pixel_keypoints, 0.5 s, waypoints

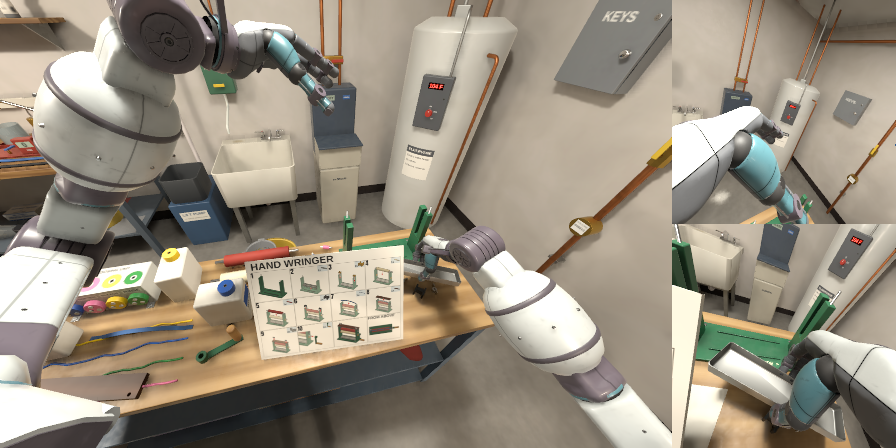R 280 144 739, -16 75 65, 16 -63 76, 51, tips 22 22 153, 34 93 154, 9 93 154. L -17 -256 422, 80 38 46, -3 79 -62, 119, tips 21 14 152, 30 -130 154, 6 -130 154. Base. Camera 728, 0 -72 -69

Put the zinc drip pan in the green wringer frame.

R553467649541512639542499619t501514498i499492499m500493498 L431225501488322501492276501 B500500500
